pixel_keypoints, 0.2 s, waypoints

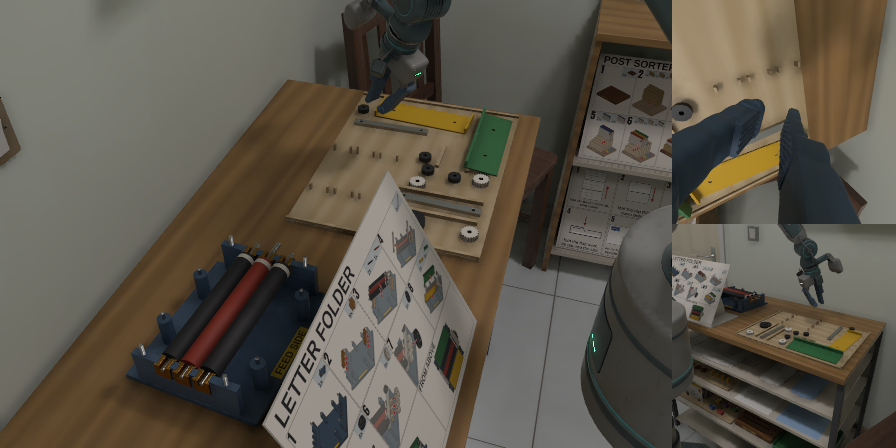R 77 -249 1329, -26 51 82, -61 -74 27, 21. Base. Camera 816, -3 -76 -65

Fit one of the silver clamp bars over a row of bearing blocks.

R556250529548325527541302532
